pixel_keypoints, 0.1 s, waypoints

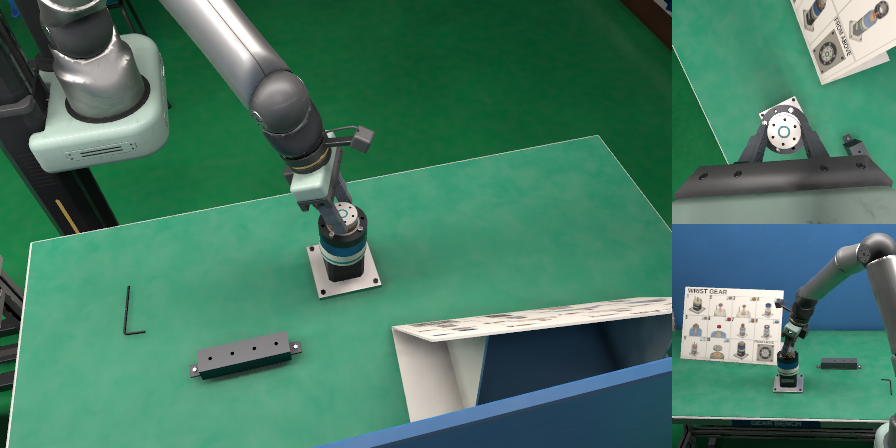R 8 -19 858, 36 61 71, -14 79 -60, 47. Camera 827, -2 -61 -79

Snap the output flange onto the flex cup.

R474400500507453504501510496
